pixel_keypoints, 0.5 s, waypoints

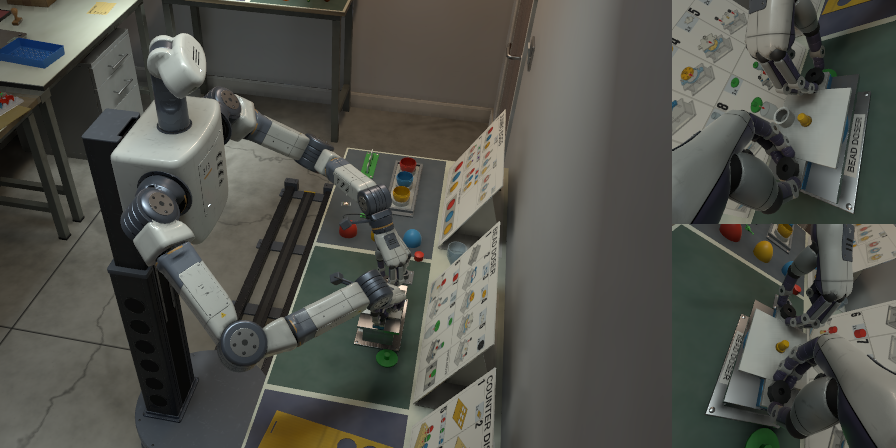R 112 235 1754, -2 77 64, 45 -56 70, 21, tips 14 29 124, 23 65 125, 6 65 125, -10 40 63, -21 39 57. L 138 147 1857, -2 76 65, -52 -57 64, 21, tips 16 -30 124, 24 -65 125, 6 -66 125, -10 -40 63, -21 -40 57. Base. Camera 1405, 2 -76 -64

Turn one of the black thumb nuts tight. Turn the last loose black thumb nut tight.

R546585500537635508548634493t503511498i499495499m500495499r500500495l500500497 L553530500553575498548584502t499491497i499506498m500506498r500499495l501499497 B500500500
